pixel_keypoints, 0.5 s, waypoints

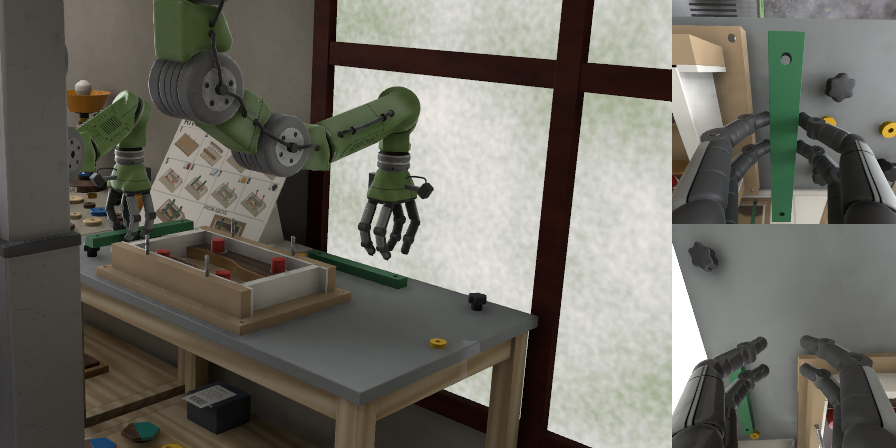R 98 44 1651, -4 97 24, -69 15 -71, 36, tips 18 -26 146, 18 26 147, -18 26 146, -18 -26 146. L -437 16 1884, -5 97 25, -72 -21 66, 25, tips 18 20 146, 18 -21 146, -18 -21 146, -18 20 146. Base. Camera 1333, 4 -97 -24

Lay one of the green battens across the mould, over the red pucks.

R555440500562530501541537499t500500500i500500500m500500500r500500500 L343390422339477421349481426t500491497i500513496m500513496r500487496 B500500500
